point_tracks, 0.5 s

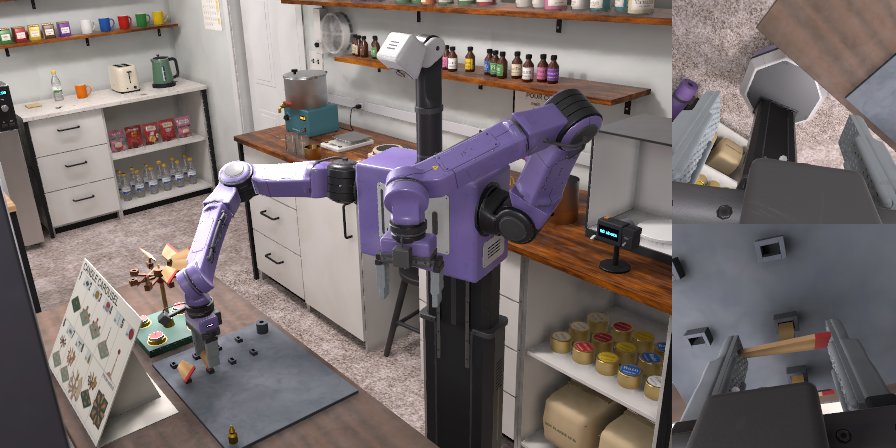R -320 327 1717, 6 92 38, 57 28 -77, 63. L 141 134 1313, 7 92 38, -91 -10 40, 94. Base. Camera 987, -7 -92 -38
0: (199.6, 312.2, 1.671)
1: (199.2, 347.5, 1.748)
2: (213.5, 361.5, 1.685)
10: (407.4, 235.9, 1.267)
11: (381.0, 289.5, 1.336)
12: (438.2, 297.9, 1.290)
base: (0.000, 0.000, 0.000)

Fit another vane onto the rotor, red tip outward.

0: (192.7, 281.5, 1.646)
1: (197.0, 318.3, 1.723)
2: (202.7, 331.9, 1.661)
10: (407.6, 235.8, 1.267)
11: (381.2, 289.3, 1.336)
12: (438.3, 297.8, 1.290)
